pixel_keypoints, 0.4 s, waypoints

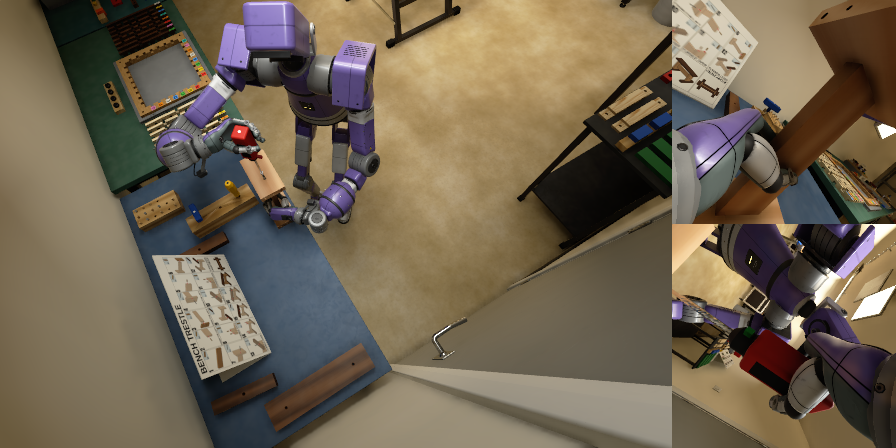R -213 -229 971, 96 22 -16, 26 -90 35, 13, tips 17 23 124, 22 55 126, 5 47 122, -12 47 121. L -252 -110 1346, -49 -72 49, 87 -43 24, 13, tips 15 -24 124, 21 -52 126, 4 -51 125, -12 -50 119. Base. Camera 2111, -6 -36 -93

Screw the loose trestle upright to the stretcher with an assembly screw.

R384365505421381508424372504t501514498i498484494r500498499 L447489502436454501432457503t503447472i497538476m501509495r501505497
